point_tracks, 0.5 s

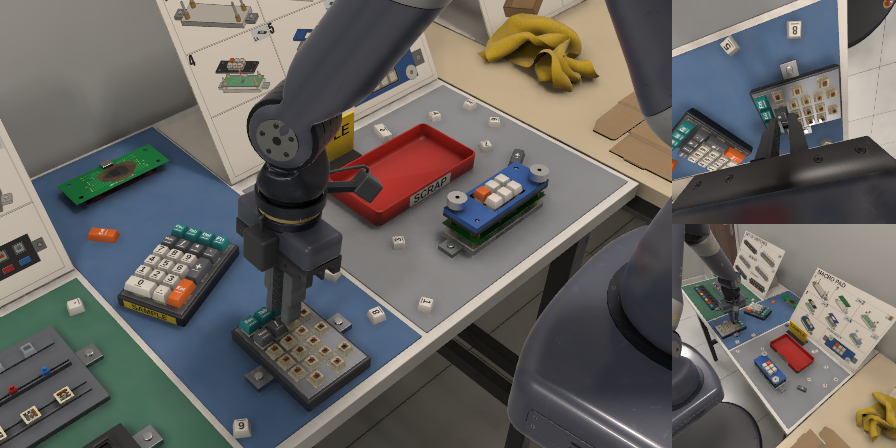R -56 86 840, -9 80 60, 67 49 -56, 15. Base. Camera 1477, 0 -75 -66
0: (288.4, 213.3, 0.768)
1: (272.6, 294.7, 0.849)
2: (293.1, 312.4, 0.830)
base: (0.000, 0.000, 0.000)

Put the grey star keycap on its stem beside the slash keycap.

0: (288.7, 219.6, 0.774)
1: (274.4, 301.7, 0.853)
2: (292.2, 316.7, 0.836)
